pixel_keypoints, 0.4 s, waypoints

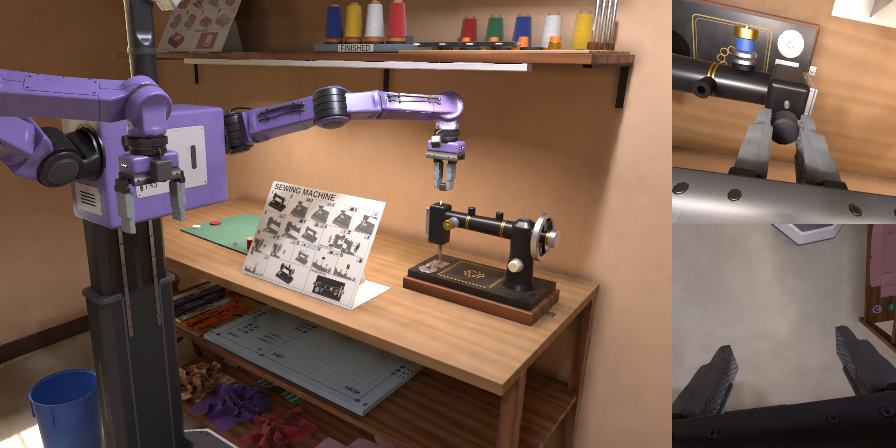R -332 -8 1028, -1 96 29, 63 -22 75, 94. L 303 -111 1580, 0 96 29, -77 -18 61, 26. Base. Camera 1445, 1 -96 -29

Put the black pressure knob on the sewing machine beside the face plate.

R313395500 L606388503601450498607452508 B500500500
